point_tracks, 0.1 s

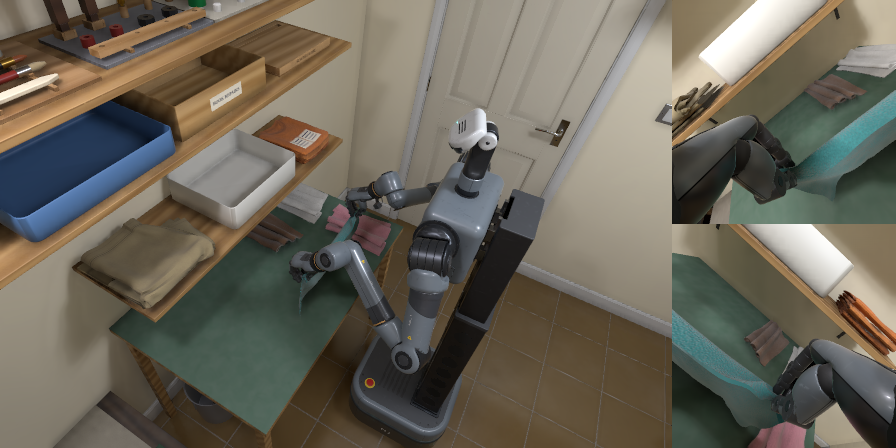R 66 -43 1628, -12 68 73, -89 -39 22, 2, tips 17 30 123, 24 48 124, 6 48 125, -13 47 121. L -106 167 1404, -11 67 73, 84 46 -29, 0, tips 17 -30 123, 24 -48 124, 6 -46 124, -13 -47 121. Base. Camera 1365, 7 -70 -71
0: (357.0, 188.8, 1.540)
1: (354.8, 212.9, 1.625)
2: (349.7, 210.6, 1.630)
3: (0.017, 0.030, 0.123)
4: (0.024, 0.048, 0.124)
5: (0.006, 0.048, 0.125)
6: (-0.013, 0.047, 0.121)
10: (305.2, 250.7, 1.316)
11: (305.5, 274.8, 1.401)
12: (300.5, 271.8, 1.407)
13: (0.017, -0.030, 0.123)
14: (0.024, -0.048, 0.124)
15: (0.006, -0.046, 0.124)
16: (-0.013, -0.047, 0.121)
base: (0.000, 0.000, 0.000)

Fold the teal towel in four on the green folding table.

0: (355.9, 184.1, 1.517)
1: (353.5, 208.6, 1.602)
2: (348.8, 206.6, 1.606)
3: (0.021, 0.061, 0.110)
4: (0.022, 0.029, 0.114)
5: (0.006, 0.037, 0.119)
10: (302.7, 246.6, 1.293)
11: (303.2, 271.4, 1.378)
12: (298.1, 268.4, 1.383)
13: (0.021, -0.062, 0.110)
14: (0.022, -0.029, 0.114)
15: (0.006, -0.038, 0.119)
16: (-0.013, -0.048, 0.121)
